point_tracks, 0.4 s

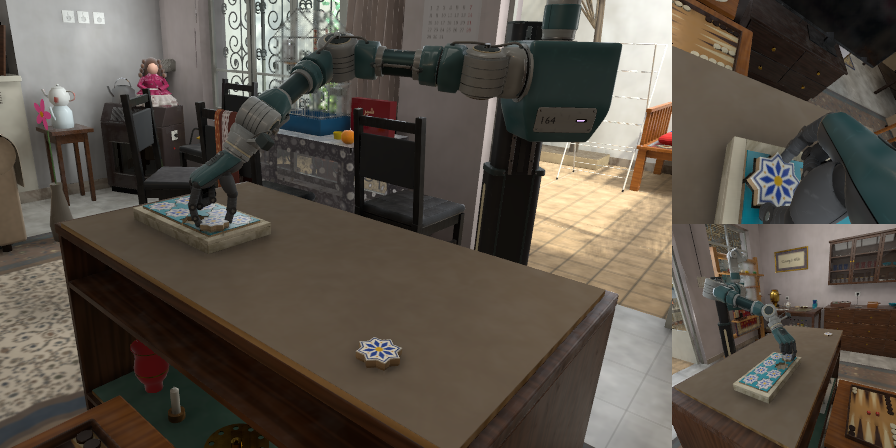R -251 -11 1043, -3 94 33, -90 11 -41, 30, tips 15 16 124, 15 76 125, 7 45 62, -10 42 56, -22 42 51. Base. Camera 1229, 3 -94 -33
0: (208.9, 159.8, 1.003)
1: (223.9, 216.5, 1.054)
2: (199.5, 219.1, 1.033)
3: (0.015, 0.016, 0.124)
4: (0.015, 0.076, 0.125)
5: (0.007, 0.045, 0.062)
6: (-0.010, 0.042, 0.056)
7: (-0.022, 0.042, 0.051)
base: (0.000, 0.000, 0.000)

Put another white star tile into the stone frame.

0: (209.2, 160.4, 1.005)
1: (220.7, 217.3, 1.052)
2: (203.2, 219.3, 1.038)
3: (0.015, 0.017, 0.124)
4: (0.015, 0.075, 0.125)
5: (0.007, 0.044, 0.063)
